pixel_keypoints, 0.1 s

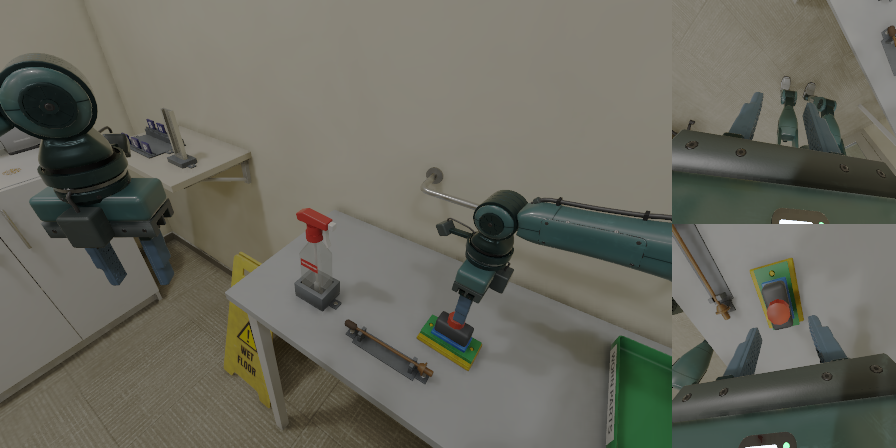R 248 153 601, 1 80 61, 65 -46 60, 58. L -241 61 394, 1 81 59, 100 -1 0, 50. Base. Head 0 37. Camera 1404, 0 -80 -60

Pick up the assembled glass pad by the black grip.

R644554507619642507636604506 L262445500 B500500500 E501500
